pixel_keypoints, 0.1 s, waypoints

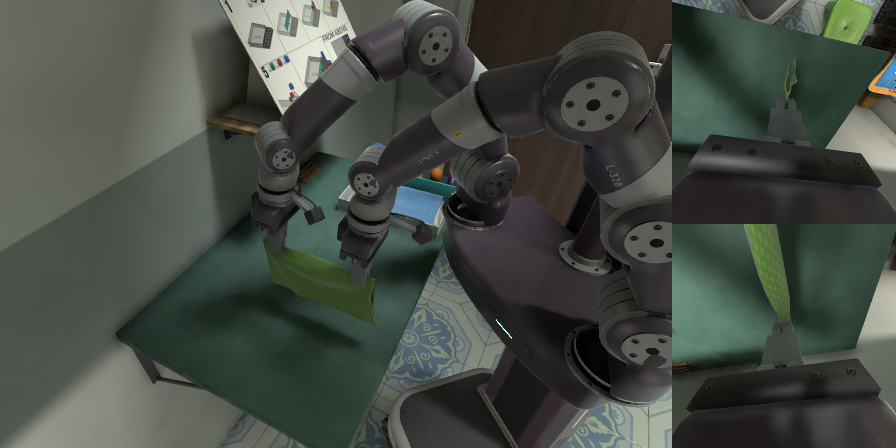R -118 39 783, -11 73 68, -46 57 -68, 2. L 44 93 717, -6 75 66, -46 57 -68, 3. Base. Camera 704, -1 -77 -64

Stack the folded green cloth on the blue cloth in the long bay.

R440459498442526495437533501 L530503498520581500524571495 B490491500
